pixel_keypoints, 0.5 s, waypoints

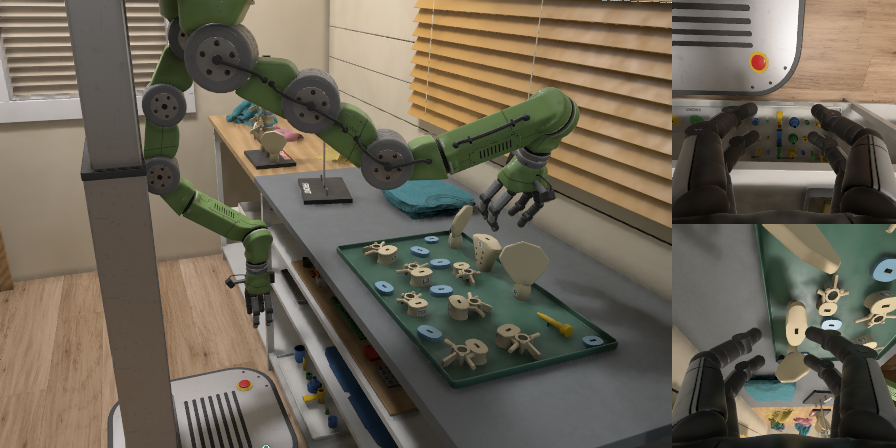R 353 -13 1181, -14 74 66, -94 12 -32, 48, tips 18 -32 147, 18 32 147, -18 32 147, -18 -32 147. L -224 266 1638, -2 92 39, -35 -37 86, 59, tips 18 38 146, 18 -38 147, -18 -38 147, -18 38 147. Base. Camera 1320, 2 -92 -39

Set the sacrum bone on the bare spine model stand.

R676452507669510513639516511t500500500i500500500m500500500r500500500 L421581500419624502426647498t500500500i500499500m500500500r500500500 B500500500
